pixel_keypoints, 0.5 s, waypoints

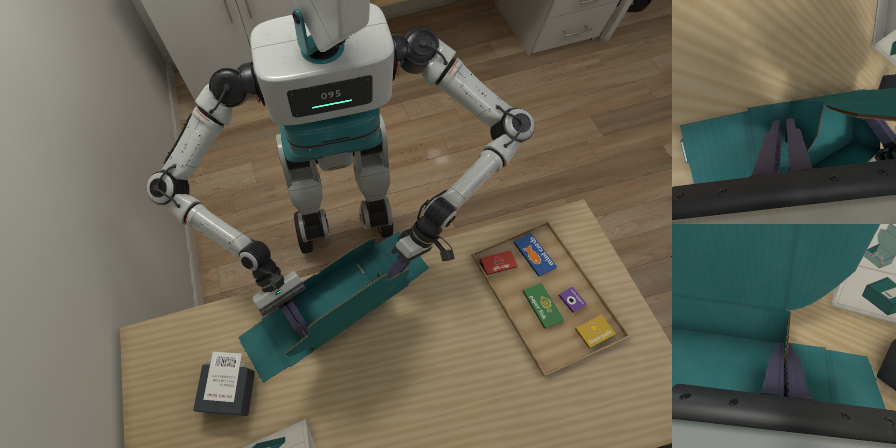R -79 298 1136, 48 84 23, -83 53 -18, 2. L 148 156 1185, -40 71 58, -66 21 -72, 10. Base. Camera 1174, -7 -43 -90

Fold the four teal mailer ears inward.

R448611501472664500467668501 L547560493531615481535607484 B500500500
